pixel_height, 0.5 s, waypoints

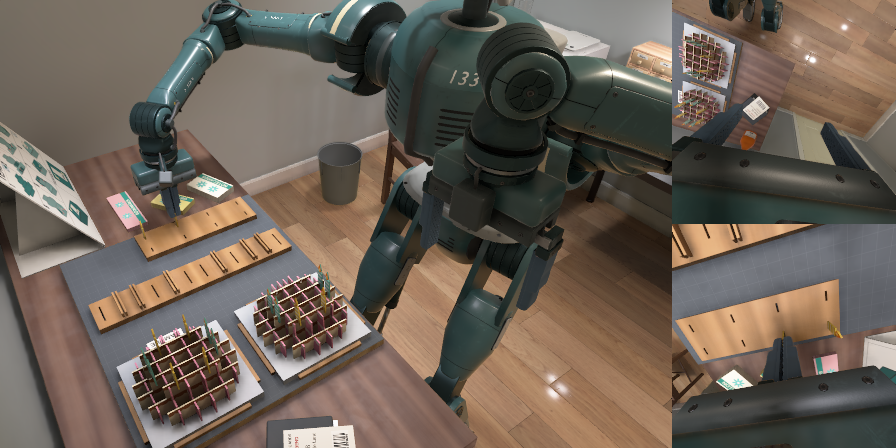R -335 700 888, 1 100 0, -83 0 -56, 2. L 145 389 404, 0 100 0, 69 0 -73, 110. Base. Camera 771, 0 64 77, 100 0 0

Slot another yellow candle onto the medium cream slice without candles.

R174191127500500500498 B500500500
